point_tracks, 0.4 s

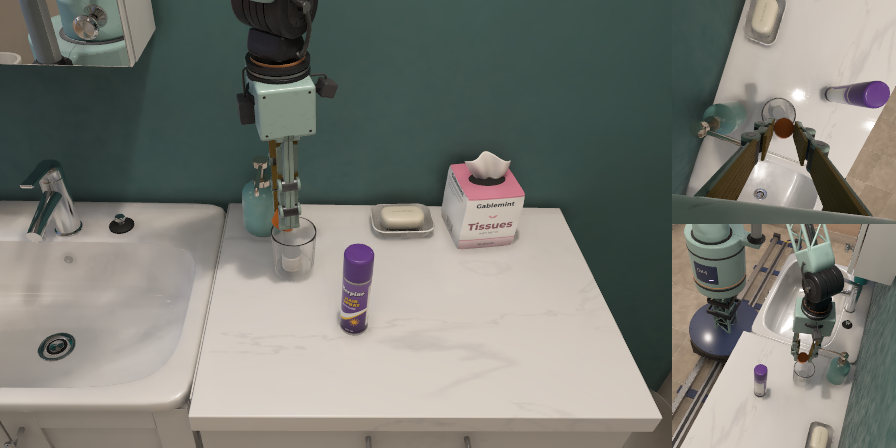R -83 -28 971, -1 78 63, 26 61 -75, 38. Camera 765, 3 -76 -64
0: (281.4, 143.4, 0.896)
1: (281.3, 195.9, 0.993)
2: (288.3, 216.5, 0.950)

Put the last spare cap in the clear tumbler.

0: (291.8, 142.6, 0.911)
1: (290.0, 194.9, 1.006)
2: (296.2, 212.2, 0.970)
